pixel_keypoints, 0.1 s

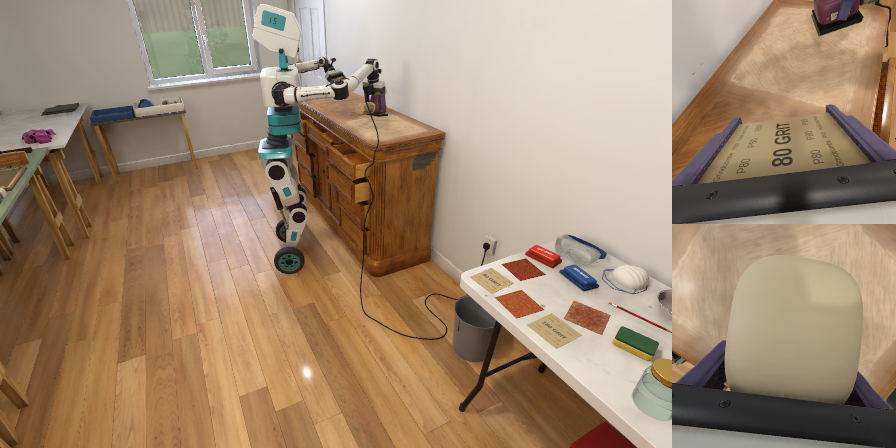R 239 -689 2300, 15 76 63, 77 30 -56, 98. L 75 -895 2578, 62 78 -9, -63 43 -65, 111. Base. Camera 1669, -4 -86 -52

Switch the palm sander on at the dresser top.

R537297499532324497546327501 L499280500505302502515297497 B511501556
